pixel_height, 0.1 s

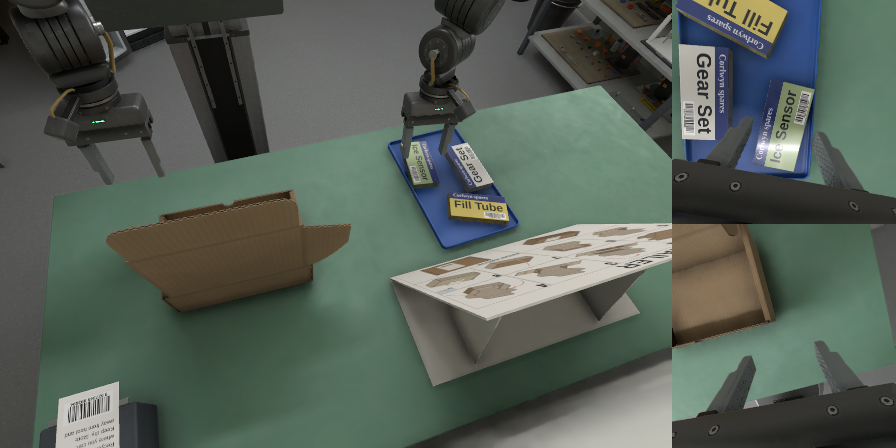R -310 480 363, 5 97 -23, -97 0 -23, 70. L 211 570 510, 4 97 -24, -99 0 -15, 71. Base. Camera 629, 4 87 49, 100 -4 0

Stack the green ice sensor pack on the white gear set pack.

R133171149 L420157032500500500500 B500500500
